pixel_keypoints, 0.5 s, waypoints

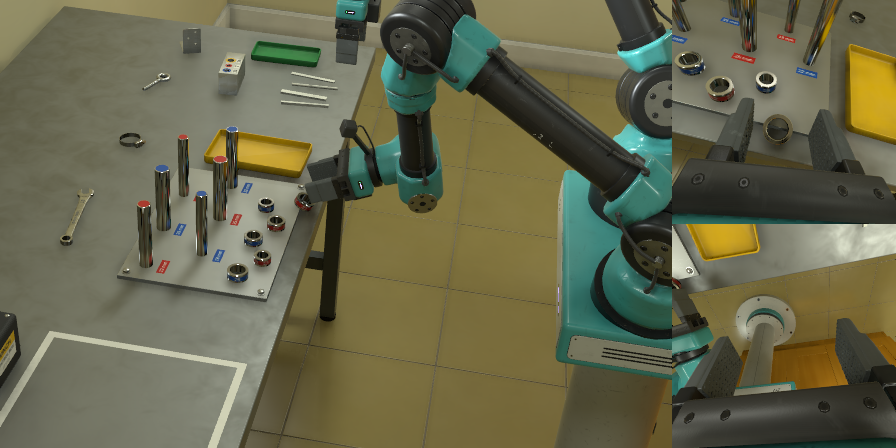R 28 -335 2097, -6 82 57, 17 -55 82, 94. L -37 -75 2003, -95 23 21, 5 -56 83, 56. Camera 1122, 6 -82 -57

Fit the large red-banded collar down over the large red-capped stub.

R519146500 L542420499480425499476456502
